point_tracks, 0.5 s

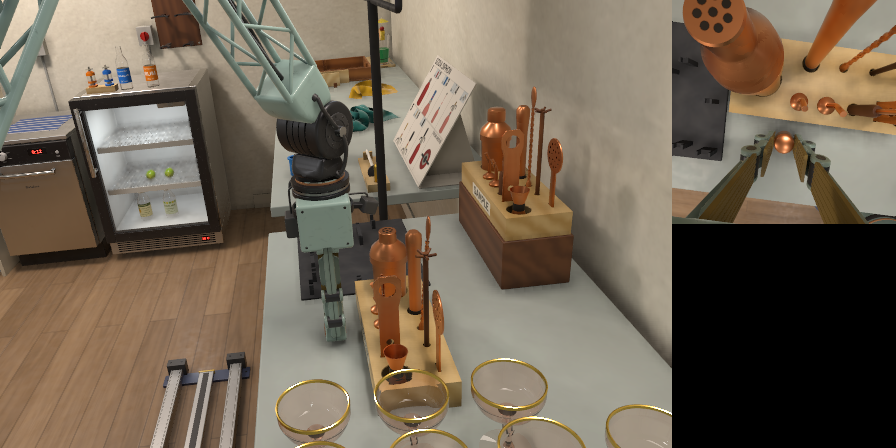R -3 163 1025, 8 90 42, 7 42 -91, 36. Camera 613, -8 -90 -43
0: (327.1, 256.9, 0.974)
1: (332.4, 309.6, 1.050)
2: (334.6, 328.1, 1.000)

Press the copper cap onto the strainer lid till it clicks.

0: (326.6, 251.6, 0.970)
1: (332.2, 307.0, 1.040)
2: (333.8, 320.8, 1.002)
